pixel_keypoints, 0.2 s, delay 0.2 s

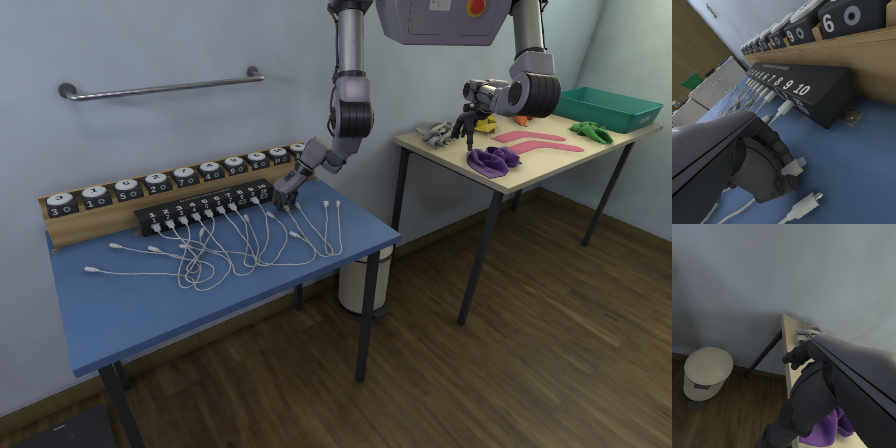R 448 -293 1410, -4 84 54, -18 -53 83, 96, tips 15 -12 123, 26 105 124, 5 106 125, -16 106 122, -40 102 103. L -171 -60 1351, -3 84 54, 92 -18 34, 13, tips 14 -31 125, 21 -58 126, 5 -58 125, -11 -40 65, -27 -37 59. Base. Camera 695, 4 -84 -54

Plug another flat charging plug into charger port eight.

R632325500 L445414483449461482443464485t506461481i499519491m500518490r500500496l500500496 B500500500
